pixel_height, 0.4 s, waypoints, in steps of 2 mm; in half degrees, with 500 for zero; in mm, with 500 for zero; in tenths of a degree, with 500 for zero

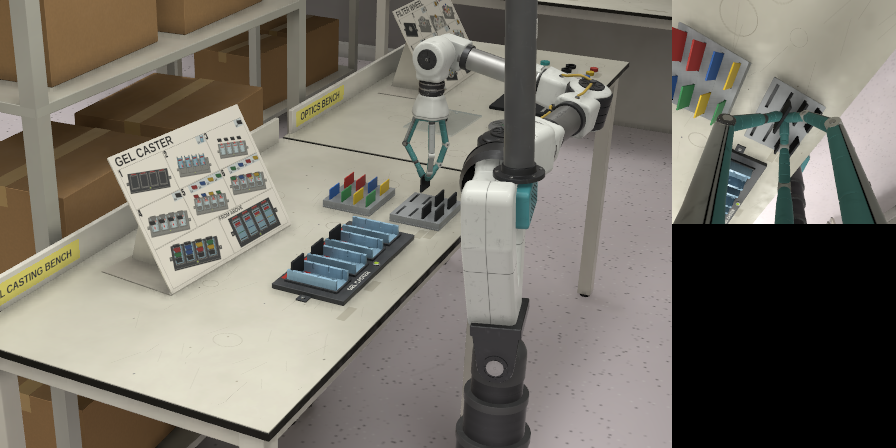R 227 968 2449, 0 100 0, 89 0 -45, 0, tips 0 -9 198, 3 3 198, -4 3 198. Base. Camera 1953, 1 41 91, 100 -1 0

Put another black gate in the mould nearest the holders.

R376186499494500502540t500525489i471481481m531481482 B500500500
